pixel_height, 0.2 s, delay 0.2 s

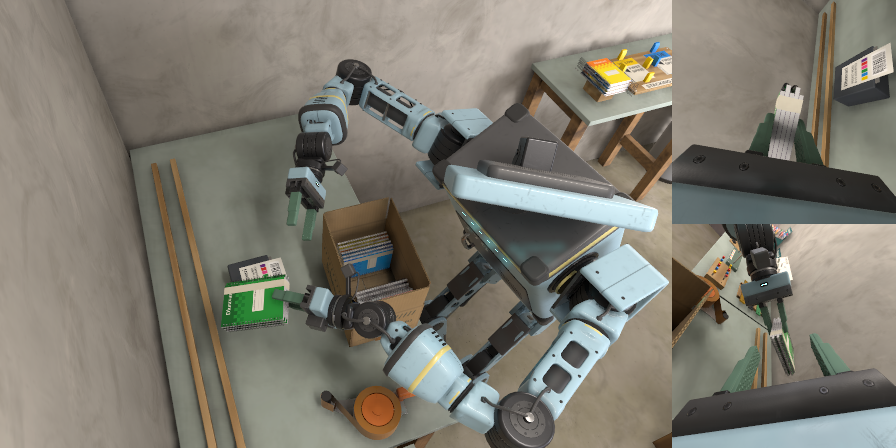R -52 874 659, -12 24 -96, -37 -91 -18, 70. L -84 937 520, -89 28 36, 33 94 11, 28. Base. Camera 1211, 2 79 61, 100 -3 0

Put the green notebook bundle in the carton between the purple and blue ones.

R299227337 L315271332513517498491 B500500500
